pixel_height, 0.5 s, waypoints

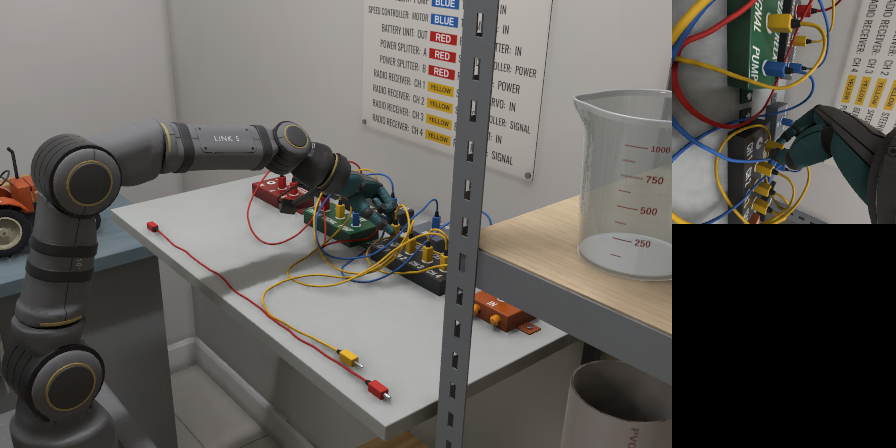R 89 455 1067, 62 68 -38, 54 -1 84, 1, tips 14 31 104, 13 50 105, 6 38 53. Base. Camera 511, 0 39 92, 100 0 0

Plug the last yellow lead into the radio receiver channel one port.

R391228052500500500499t503525488i504475487m500500500 B500500500
